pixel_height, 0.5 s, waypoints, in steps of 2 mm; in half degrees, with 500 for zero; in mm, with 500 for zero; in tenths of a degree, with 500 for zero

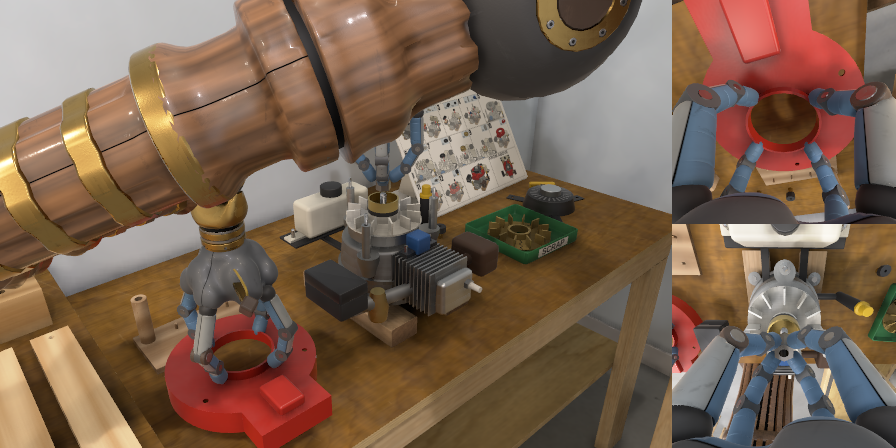R 68 373 938, 0 100 0, 99 0 -11, 18, tips 0 -18 178, 19 0 177, -1 19 178, -19 0 178. L -165 534 664, 0 100 0, -37 0 -93, 92, tips 0 55 178, 56 0 178, 0 -56 178, -55 0 178. Base. Camera 1373, -2 45 89, 100 4 0

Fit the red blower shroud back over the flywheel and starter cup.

R383175497500500500485t500523485i470504480m502466476r535494475 L239346420500501500486t500474491i461500486m500538486r538500486 B500500500
